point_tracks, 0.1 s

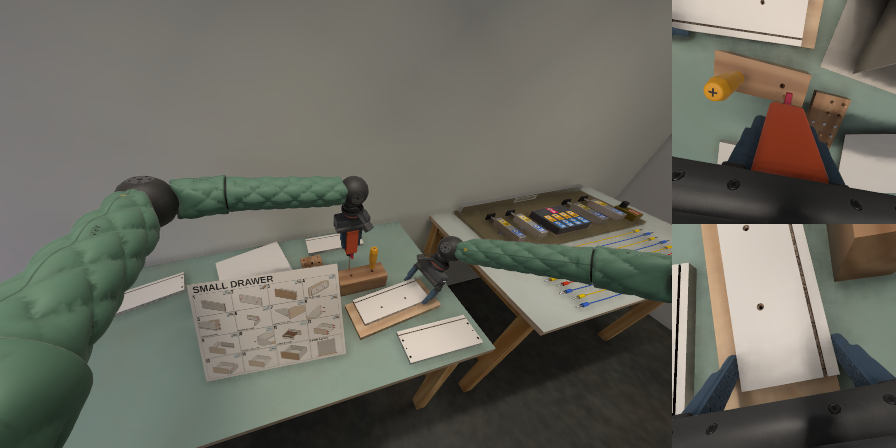R 308 252 907, -46 80 39, -37 -58 73, 100. L 50 66 823, 0 78 63, -96 17 -22, 42. Base. Camera 800, 0 -78 -63
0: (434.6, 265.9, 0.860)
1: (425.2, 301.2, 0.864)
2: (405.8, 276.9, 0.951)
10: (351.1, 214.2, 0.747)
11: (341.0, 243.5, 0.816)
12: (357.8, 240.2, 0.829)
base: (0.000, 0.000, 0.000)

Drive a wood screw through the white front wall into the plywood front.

0: (434.6, 265.8, 0.860)
1: (424.2, 300.0, 0.867)
2: (406.6, 277.8, 0.947)
10: (341.2, 208.4, 0.768)
11: (333.8, 237.8, 0.835)
12: (347.0, 234.1, 0.851)
